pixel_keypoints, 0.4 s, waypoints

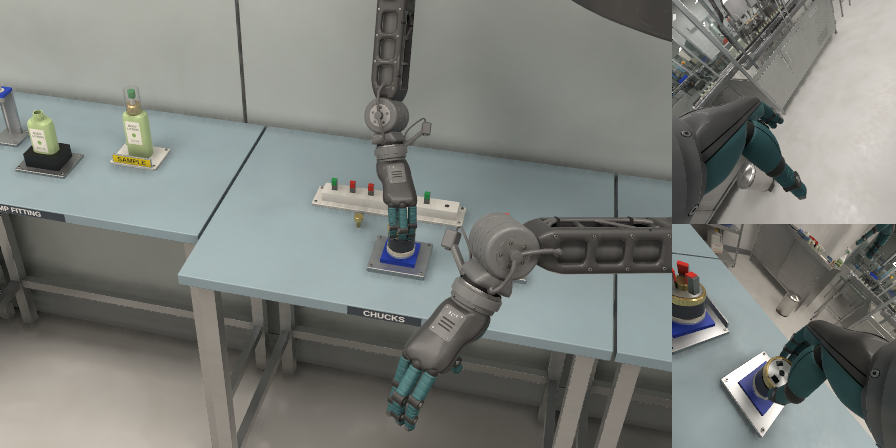R 135 3 1756, 2 78 62, 15 61 -78, 51, tips 16 12 124, 21 78 125, 4 78 125, -12 72 122. L 120 217 1155, 0 79 61, 74 -41 53, 96, tips 15 12 123, 21 -106 124, 4 -106 125, -13 -107 122. Base. Camera 1171, 0 -79 -61

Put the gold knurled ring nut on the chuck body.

R567429500573492494558513505t502521497i499488498m500493498r500500500 L595645500618710500558777500 B500500500
